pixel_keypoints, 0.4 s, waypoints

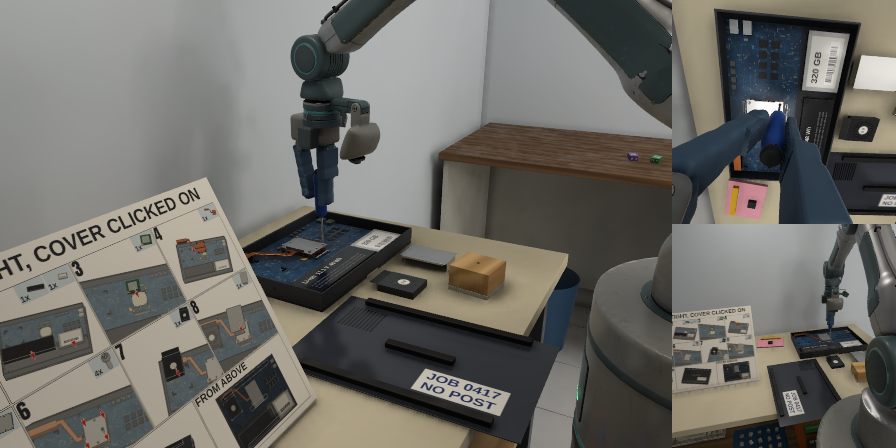R -22 -48 1122, 2 94 35, 72 23 -65, 20. Base. Camera 471, -1 -94 -35

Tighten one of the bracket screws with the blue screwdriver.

R480363504482458500480462507 B500500500
